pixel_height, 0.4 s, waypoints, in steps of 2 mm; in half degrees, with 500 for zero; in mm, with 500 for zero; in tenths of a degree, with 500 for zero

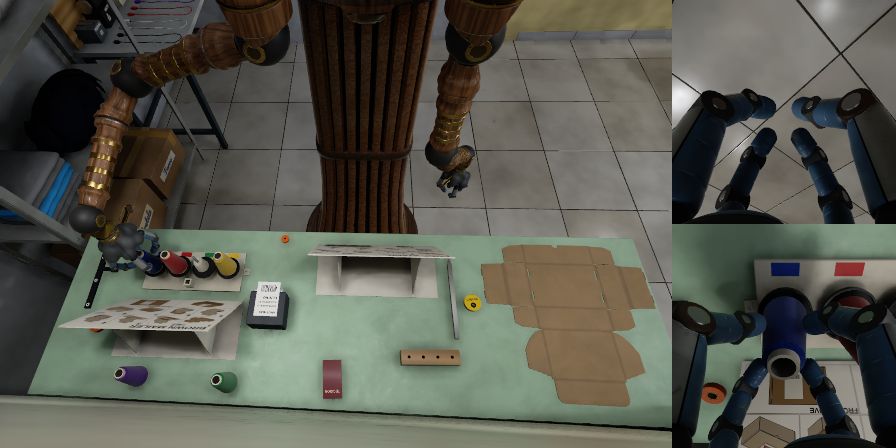R -712 1088 459, -2 100 2, 67 3 -74, 55, tips 0 -38 178, 38 0 178, 0 37 178, -37 0 178. L 501 1550 992, 0 100 0, -100 0 6, 30, tips 0 24 178, 25 0 179, 0 -25 179, -25 0 179. Base. Camera 1975, -4 89 46, 100 5 0

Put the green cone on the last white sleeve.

R131250482499506499502t500499500i501500500m500501500r499500500 L449189213500500500501t500501500i500500500r500500500 B500500500
